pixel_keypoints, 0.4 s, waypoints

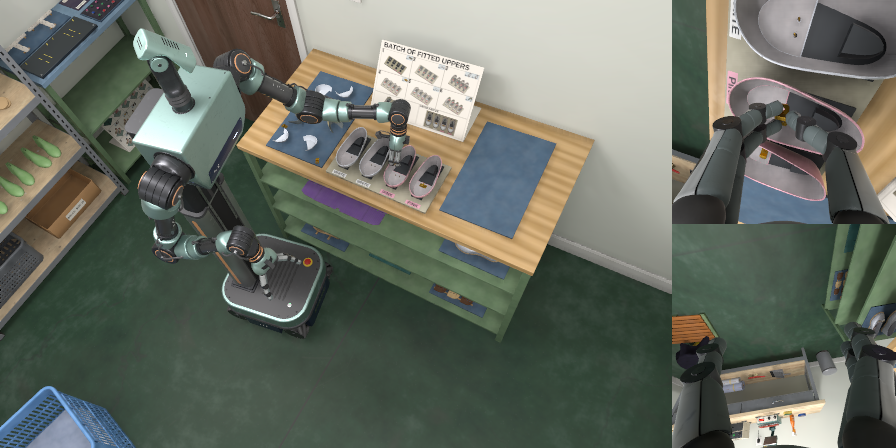R -176 178 1737, 47 55 70, 56 -79 24, 126, tips 0 -75 146, 12 74 147, -12 74 147. L 230 -239 1999, 4 61 79, 34 -75 57, 3, tips 0 10 146, 12 -9 147, -12 -9 147. Base. Camera 1726, -14 -49 -86

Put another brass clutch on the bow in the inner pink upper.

R426552500433606500459552500 L565384499564417497562420501t500495498i500507497m500506498 B500500500
